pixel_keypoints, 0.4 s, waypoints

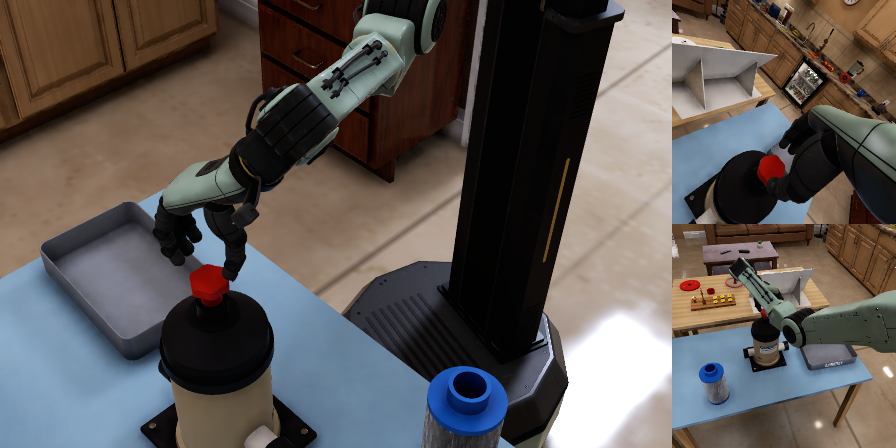R -165 44 1105, -2 76 65, -90 -30 31, 52, tips 20 21 149, 27 92 150, 5 93 150, -16 93 145. Camera 1155, 1 -74 -67

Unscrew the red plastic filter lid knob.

R363478514395595516350570515t500503500i500496500m500498500r500497500
